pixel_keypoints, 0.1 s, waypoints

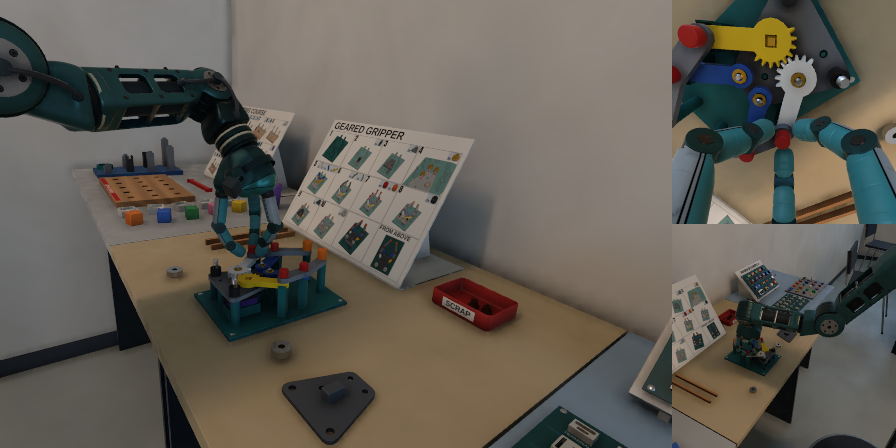R -139 35 638, -1 94 33, -87 -17 46, 20, tips 0 -18 152, 16 9 153, -16 9 153. Base. Camera 318, 7 -95 -31

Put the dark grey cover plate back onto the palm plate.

R411415495424527498407521494t500500500i499500500m500500500 B499500501
